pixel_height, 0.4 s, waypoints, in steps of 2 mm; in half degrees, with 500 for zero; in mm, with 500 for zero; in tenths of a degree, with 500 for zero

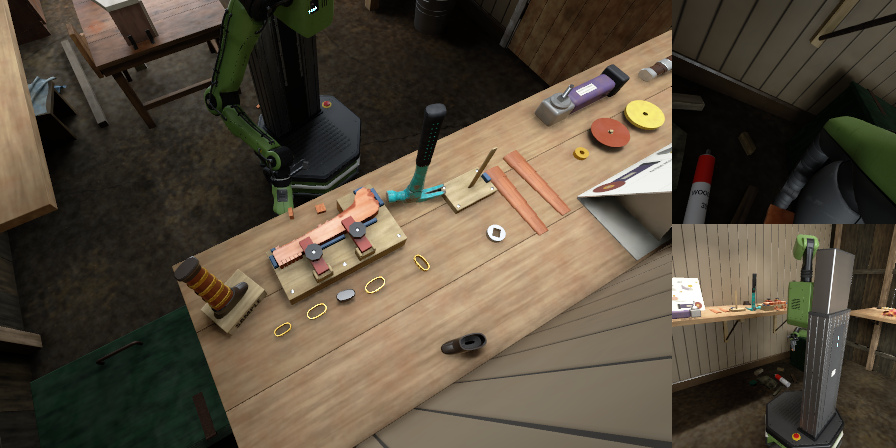R -174 1137 575, -7 100 -1, 7 0 -100, 11, tips 13 25 124, 16 58 126, 7 44 68, -10 42 59. Base. Camera 1623, -1 90 43, 100 1 0

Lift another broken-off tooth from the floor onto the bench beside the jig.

R286200315495498510489t501506499i501494498m500500500r500500499 B500500500
